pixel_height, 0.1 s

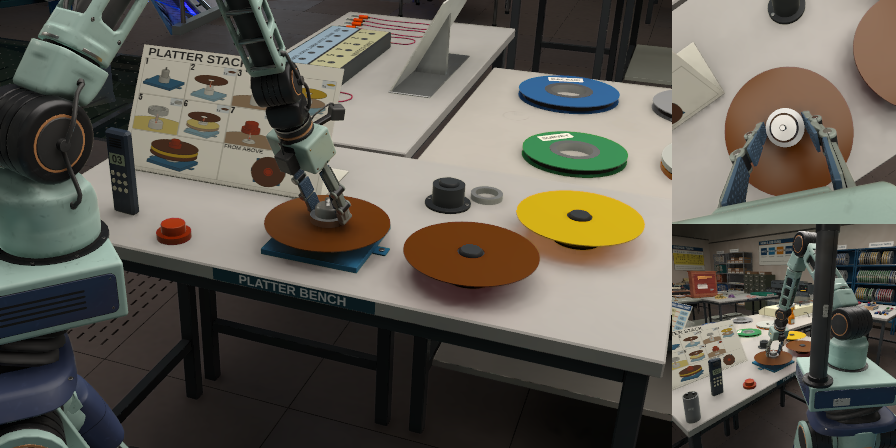R -11 697 1451, 28 91 30, 74 -1 -67, 62. Base. Camera 768, 0 45 89, 100 -1 0

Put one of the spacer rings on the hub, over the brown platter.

R326206070500500500488
